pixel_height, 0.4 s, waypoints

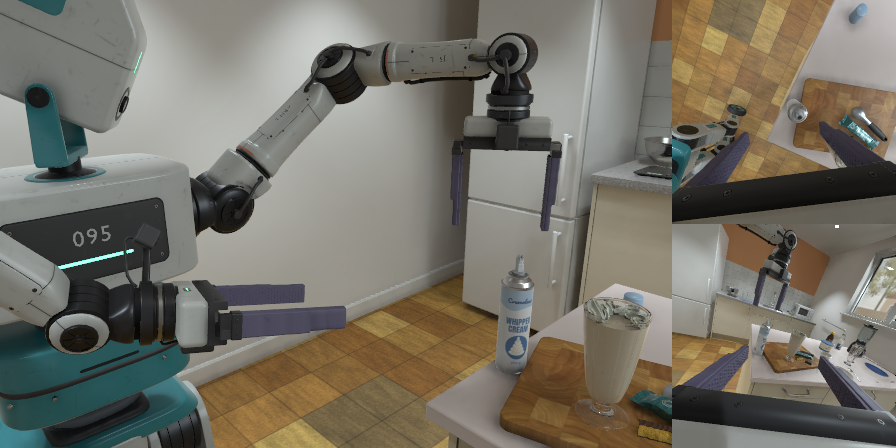R -34 286 590, 92 14 37, 39 -20 -90, 128. L 265 254 828, 0 100 0, 96 0 -27, 128. Camera 533, -1 30 96, 100 2 0

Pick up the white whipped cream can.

R328307242520518493500 L519230258500472499500
